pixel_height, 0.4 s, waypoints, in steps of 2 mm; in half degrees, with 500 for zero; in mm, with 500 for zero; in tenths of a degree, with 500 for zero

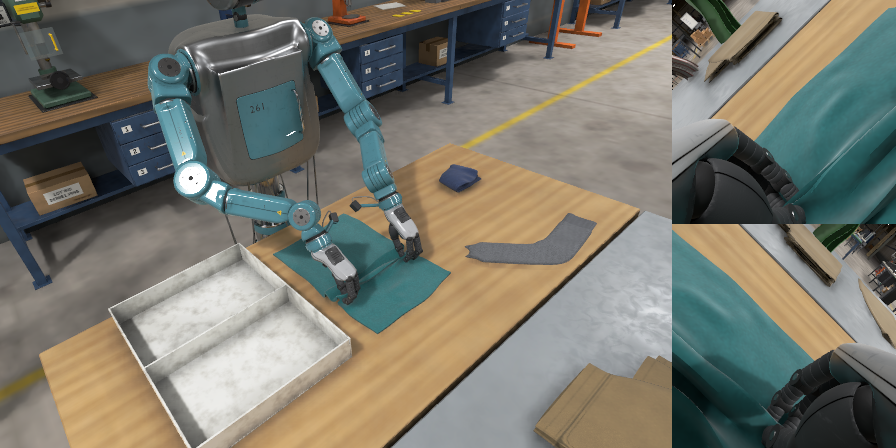R -42 777 811, 0 100 -1, 65 -1 -76, 0, tips 17 44 121, 24 59 124, 4 59 124. L 118 777 948, 0 100 -1, -65 1 76, 3, tips 16 -42 122, 20 -60 125, 3 -59 124. Base. Camera 1594, -5 57 82, 100 8 0

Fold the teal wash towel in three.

R340284420500500500500t503530483i495477489m501489495 L400246419502499500497t505468482i499525488m501511495 B500500500
